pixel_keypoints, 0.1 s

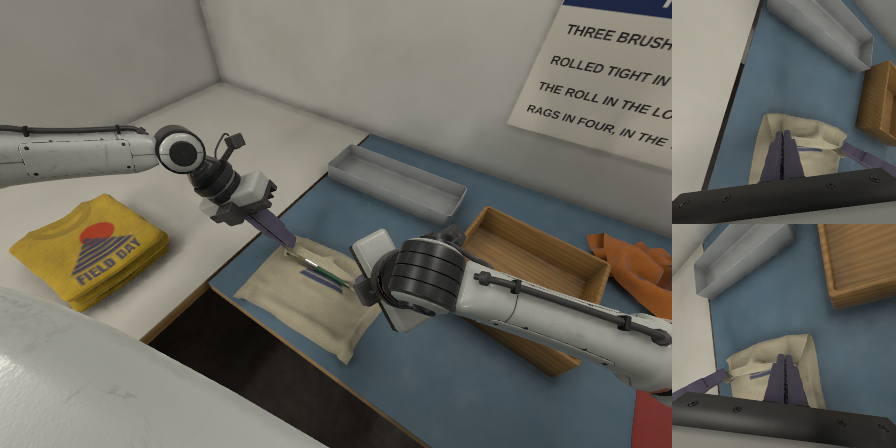R 51 106 541, -14 22 97, 47 87 -13, 2. L -98 33 607, 50 55 67, 86 -20 -47, 2. Base. Head 25 48. Camera 521, 0 -67 -74

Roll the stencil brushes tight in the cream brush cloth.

R551582495523574494533592497 L409465503456518490447519501 E501500
